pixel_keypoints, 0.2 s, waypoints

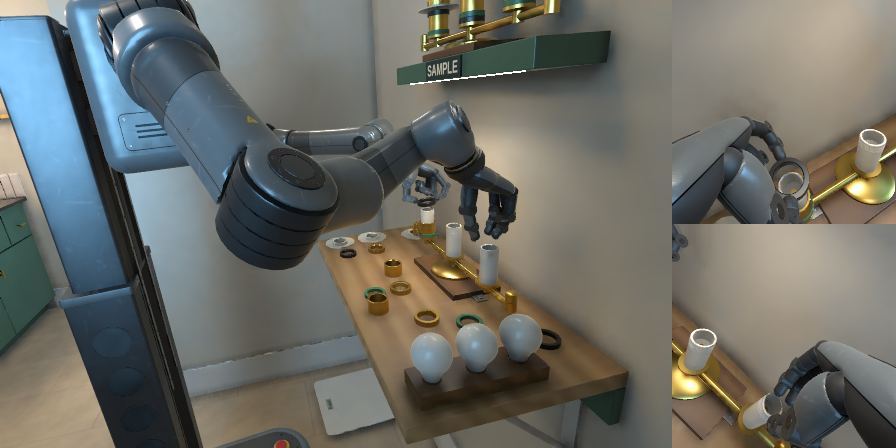R 272 12 689, 8 94 32, 93 -19 31, 21, tips 17 28 124, 25 66 125, 6 65 125, -13 40 67. L 230 -54 956, 9 99 -8, -99 8 -7, 25, tips 19 -18 108, 26 -74 108, 6 -45 65, -13 -42 58. Base. Camera 421, -9 -94 -33

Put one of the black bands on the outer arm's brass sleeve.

R649412500638512501653505499t500500500i500500500m500500499r500500500 L584399499583468500594467499t501496499i500503499m500501501r500500500 B500500500
